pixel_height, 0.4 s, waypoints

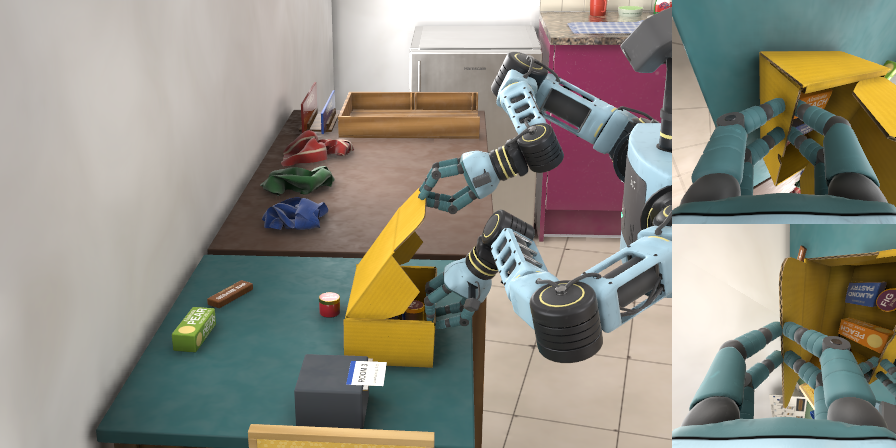R 153 610 1681, -90 42 11, 42 91 -6, 0, tips 19 -7 131, 19 6 130, -19 6 130, -19 -7 131. L 161 807 1576, -51 82 26, -85 -53 -3, 0, tips 19 8 130, 19 -6 129, -19 -6 129, -19 8 131. Base. Camera 889, -1 37 93, 100 3 0

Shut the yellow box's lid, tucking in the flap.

R430202262504501531500t500527483i500466474m500465474r500535473 L436314083500500501501t500474484i500533476m500534476r500464473 B500500500
